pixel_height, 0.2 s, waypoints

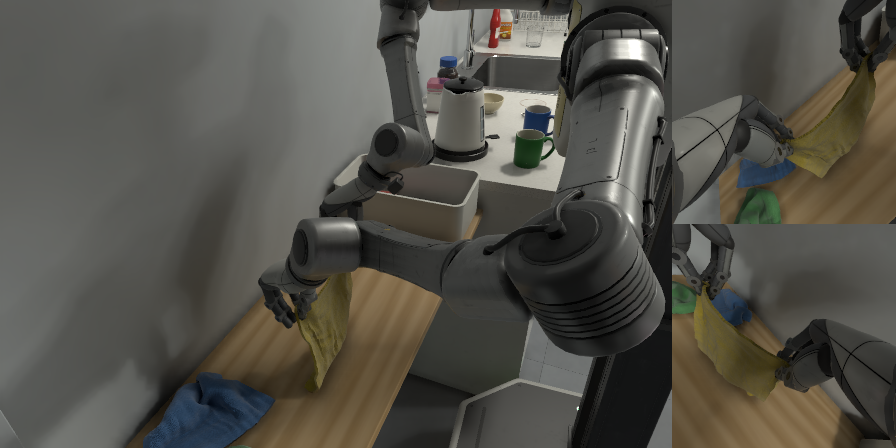R -22 604 856, 0 100 -9, -100 0 6, 0, tips 18 49 132, 27 60 135, 6 58 135, -11 54 131. L -101 603 667, 6 100 6, 77 -1 -63, 0, tips 18 -48 133, 29 -57 135, 5 -57 136, -11 -51 131. Camera 818, -3 54 84, 100 6 0

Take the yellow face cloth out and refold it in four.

R348252203t503526486i495483493m500491495r500500500 L305318203500500500500t503473485i493517492m501510495r500500500
